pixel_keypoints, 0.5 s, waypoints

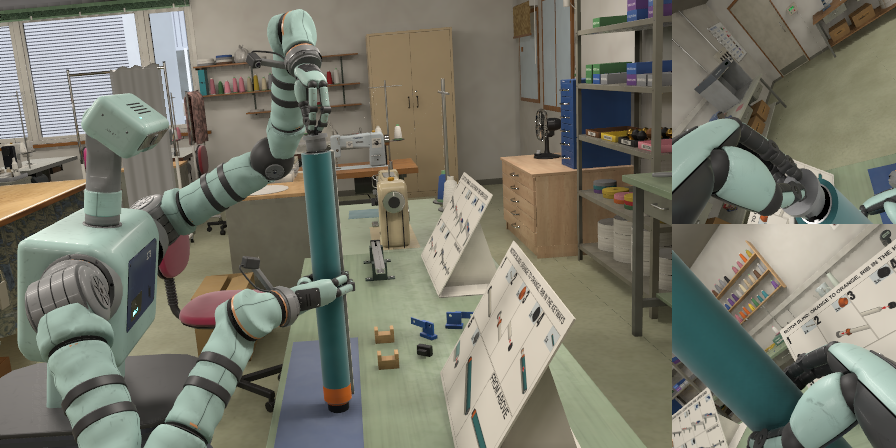R -13 94 1216, 19 -20 96, 98 -4 -20, 43, tips 13 9 104, 18 65 105, 4 66 105. L -40 -163 1160, 3 100 3, -46 -2 89, 3, tips 13 -31 105, 18 -46 106, 4 -48 104. Base. Camera 599, -8 -97 -21

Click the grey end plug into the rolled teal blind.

R476610500478580499505578501t501526495i499483497m500490497 L474257502474366500478363504t502485494i499510496m500506497 B500500500
